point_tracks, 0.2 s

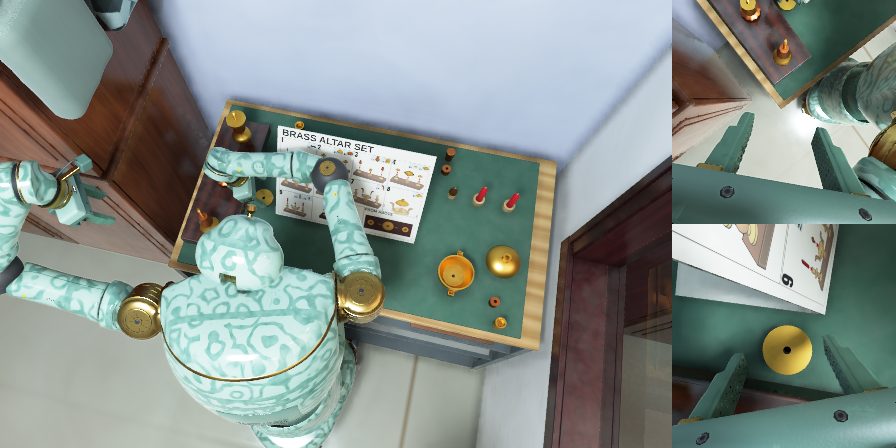R -221 -95 1506, 36 28 89, 12 93 -35, 75. L -511 -36 1129, 30 19 93, 45 84 -31, 58. Base. Camera 1444, -2 -35 -94
0: (238.0, 175.8, 1.400)
1: (258.5, 176.2, 1.522)
2: (260.8, 205.5, 1.490)
10: (59.0, 193.2, 1.017)
11: (108.3, 221.3, 1.116)
12: (97.5, 192.1, 1.141)
base: (0.000, 0.000, 0.000)

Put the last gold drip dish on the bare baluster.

0: (238.2, 176.3, 1.403)
1: (258.6, 176.7, 1.526)
2: (261.0, 205.9, 1.493)
10: (59.1, 193.3, 1.016)
11: (108.3, 221.3, 1.116)
12: (97.5, 192.2, 1.141)
